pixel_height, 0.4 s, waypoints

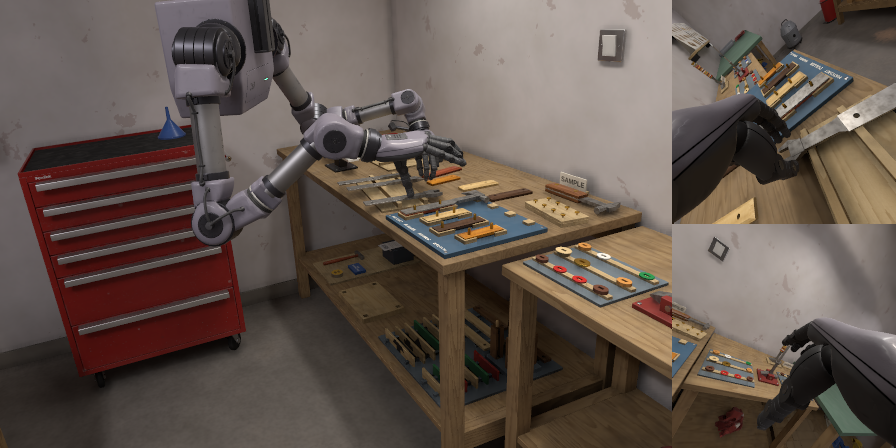R 169 330 1073, 55 83 10, 83 -56 1, 96, tips 15 -12 123, 26 105 124, 5 106 125, -16 106 122, -40 102 103. L 240 519 1699, 1 100 0, -29 0 96, 35, tips 15 -21 124, 23 -71 125, 5 -72 125, -11 -40 66, -27 -38 59. Base. Camera 606, -3 36 93, 100 8 0

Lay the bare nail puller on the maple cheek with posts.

R432174276500500500500 L390170070500509500499t500500500i500500500m500501500r500500500l500500500
